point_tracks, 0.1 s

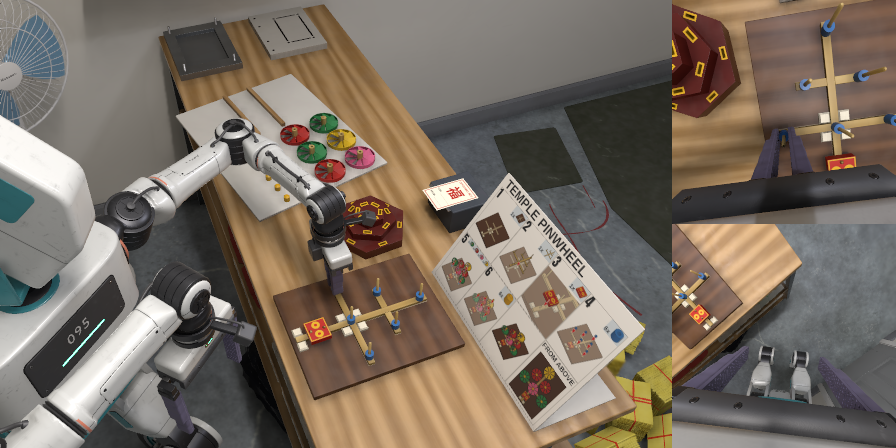R -202 264 1023, 1 69 73, -44 65 -62, 128. L -2 135 1419, 7 67 74, 37 68 -64, 16. Base. Camera 1160, 0 -69 -73
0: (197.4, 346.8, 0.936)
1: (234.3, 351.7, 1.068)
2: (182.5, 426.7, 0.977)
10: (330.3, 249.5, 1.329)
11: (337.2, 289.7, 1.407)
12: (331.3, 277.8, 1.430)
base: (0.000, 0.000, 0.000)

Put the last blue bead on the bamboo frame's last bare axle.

10: (330.3, 249.5, 1.329)
11: (338.4, 292.1, 1.402)
12: (330.2, 275.6, 1.434)
